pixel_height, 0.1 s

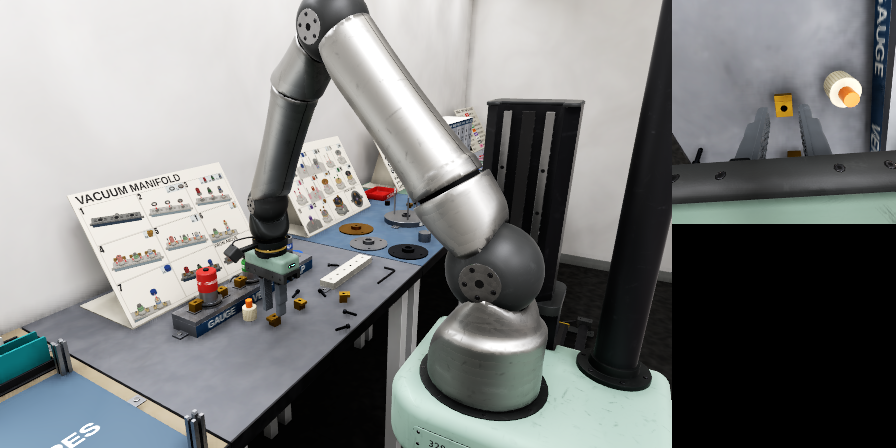R -131 453 832, 0 100 0, -78 0 63, 28. Base. Camera 494, 0 31 95, 100 1 0

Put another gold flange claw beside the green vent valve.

R274314022500501500500 B500500500
